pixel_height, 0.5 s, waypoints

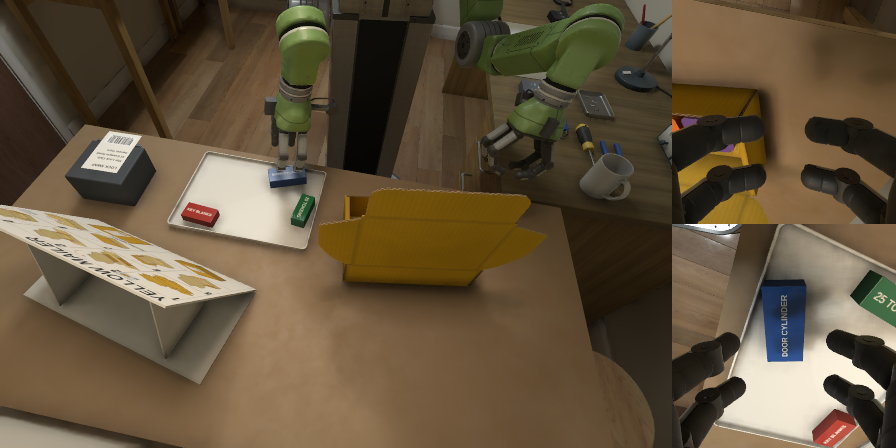R -78 553 560, -17 99 -4, 22 0 -97, 60, tips 18 -38 146, 18 38 146, -18 38 146, -18 -38 146. L 367 511 488, -18 95 -25, 98 17 -6, 24, tips 18 20 130, 18 -20 130, -18 -19 130, -18 20 131. Base. Camera 642, 5 82 56, 100 -6 0

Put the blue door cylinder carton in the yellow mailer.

R286172029500500500490t500503501i500498501m500498501r500502501 L503172131500500500499t500499500i500500500m500500500r500501500 B501500500
